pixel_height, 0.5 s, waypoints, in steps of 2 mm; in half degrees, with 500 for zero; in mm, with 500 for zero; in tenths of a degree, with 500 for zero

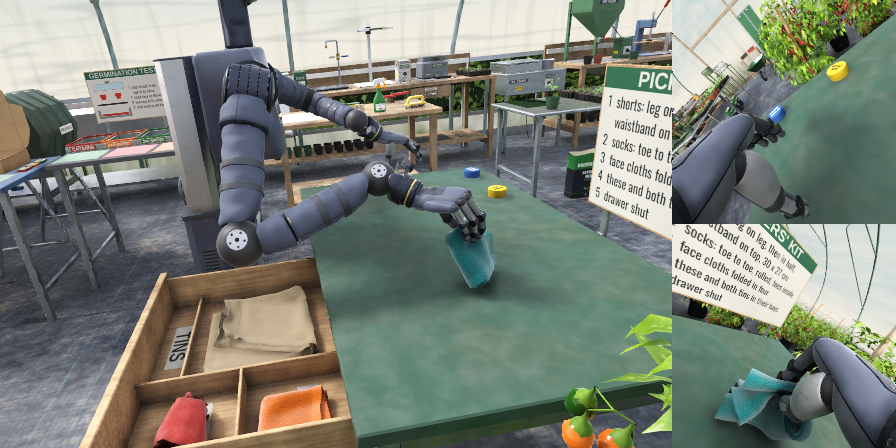R 247 383 829, 51 85 -12, 73 -51 -46, 8, tips 13 31 125, 21 53 126, 4 56 126, -13 49 122, -28 49 109. L 199 409 1476, 26 97 3, -96 26 -13, 88, tips 15 5 124, 21 -98 126, 4 -99 126, -13 -99 122, -27 -99 105. Base. Camera 1317, -3 38 92, 100 9 0

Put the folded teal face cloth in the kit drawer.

R462247467499516499492t503520494i499489497m501493497r501499499l500501500 L404163454t500499500i500500500m500500500r500500499l500500500 B500500500
